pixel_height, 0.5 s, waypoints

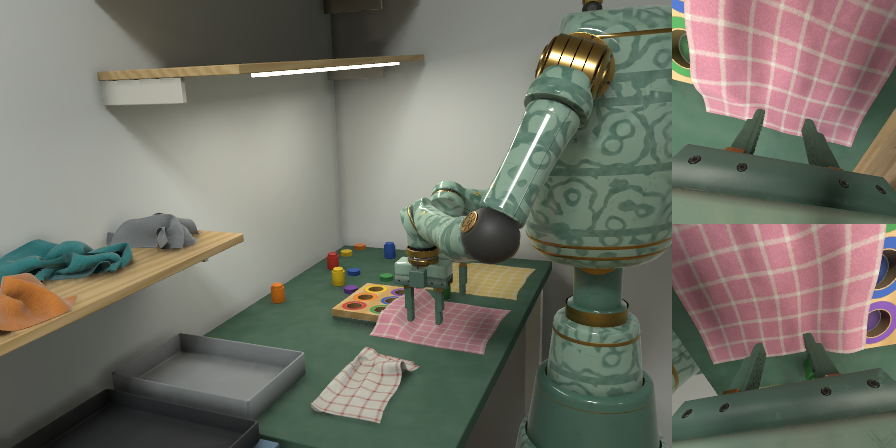R 235 530 1469, 1 100 0, -90 1 43, 50. L 158 532 1314, 1 100 0, 90 -1 -43, 50. Base. Camera 579, -1 24 97, 100 5 0

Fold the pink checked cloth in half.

R449303012500500501500 L424331013500500501500 B500500500
